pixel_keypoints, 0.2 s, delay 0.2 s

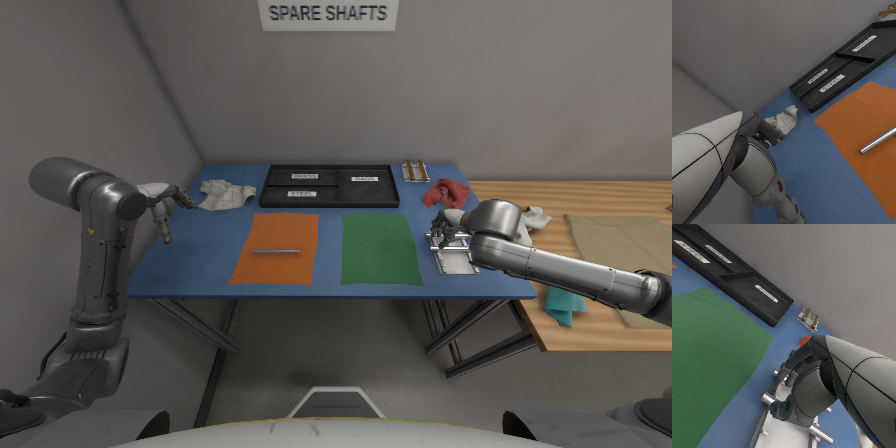R 320 47 697, 0 67 74, 1 -74 67, 30, tips 15 28 134, 25 74 135, 6 74 135, -11 74 132. L -410 -9 593, 0 67 74, 0 74 -67, 104, tips 9 10 133, 25 -112 135, 6 -113 135, -11 -113 131. Base. Head 0 48. Camera 629, 0 -67 -75

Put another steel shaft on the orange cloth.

R636488522622539515616516523t500500500i500500500m500500500r500500500 L318440500 B500500500
